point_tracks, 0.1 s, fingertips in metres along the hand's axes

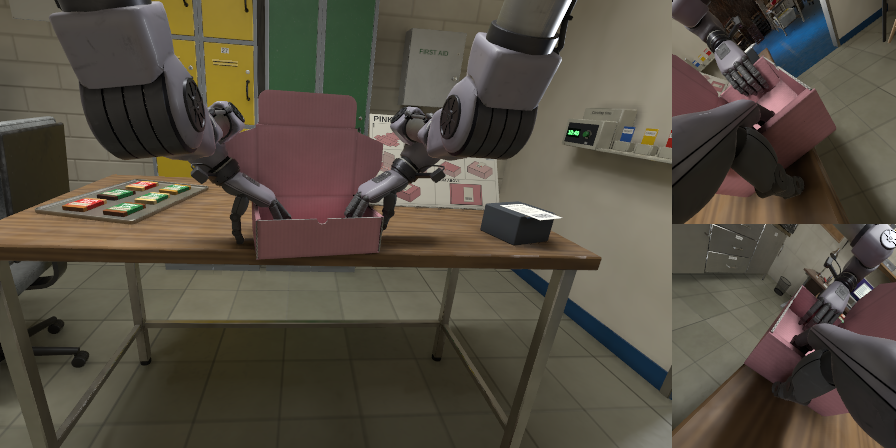R 80 16 779, -12 94 33, -96 -2 -29, 35, tips 15 35 125, 24 84 126, 5 85 125, -14 79 122, -34 74 109. L -163 28 737, -3 94 34, -98 3 -18, 68, tips 15 -9 124, 24 -86 125, 5 -99 125, -14 -86 121, -36 -86 109. Base. Camera 1097, 6 -94 -33
0: (379.5, 177.6, 0.740)
1: (382.1, 230.3, 0.788)
2: (359.4, 230.0, 0.771)
3 thumb: (0.015, 0.035, 0.125)
4 index: (0.024, 0.084, 0.126)
5 middle: (0.005, 0.085, 0.125)
6 ring: (-0.014, 0.079, 0.122)
7 little: (-0.034, 0.074, 0.109)
10: (255.1, 180.6, 0.696)
11: (236.3, 237.1, 0.729)
12: (279.0, 235.4, 0.745)
13 thumb: (0.015, -0.009, 0.124)
14 index: (0.024, -0.086, 0.125)
15 middle: (0.005, -0.099, 0.125)
16 ring: (-0.014, -0.086, 0.121)
17 little: (-0.036, -0.086, 0.109)
base: (0.000, 0.000, 0.000)

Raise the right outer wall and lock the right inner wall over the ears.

0: (381.9, 179.2, 0.740)
1: (384.0, 231.9, 0.786)
2: (362.7, 231.7, 0.772)
3 thumb: (0.015, 0.039, 0.125)
4 index: (0.024, 0.085, 0.126)
5 middle: (0.005, 0.086, 0.125)
6 ring: (-0.014, 0.078, 0.122)
7 little: (-0.034, 0.072, 0.109)
10: (255.6, 188.2, 0.695)
11: (235.4, 244.4, 0.726)
12: (278.5, 243.4, 0.742)
13 thumb: (0.015, -0.008, 0.125)
14 index: (0.024, -0.084, 0.126)
15 middle: (0.005, -0.099, 0.126)
16 ring: (-0.015, -0.086, 0.121)
